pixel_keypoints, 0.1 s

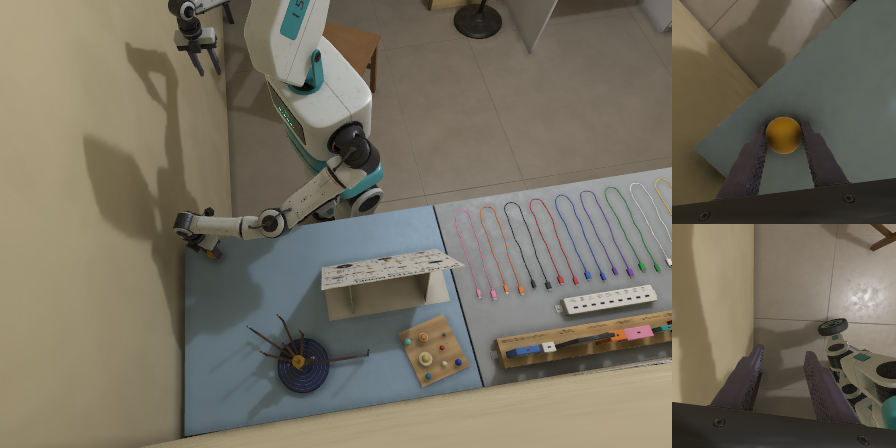R -460 -558 1472, 5 41 91, 100 -7 -3, 52. L -454 105 1486, 5 40 91, 91 35 -21, 42. Base. Camera 1395, -5 -41 -91

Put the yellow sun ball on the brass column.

R362231500 L363520489381542490370535489 B500500500
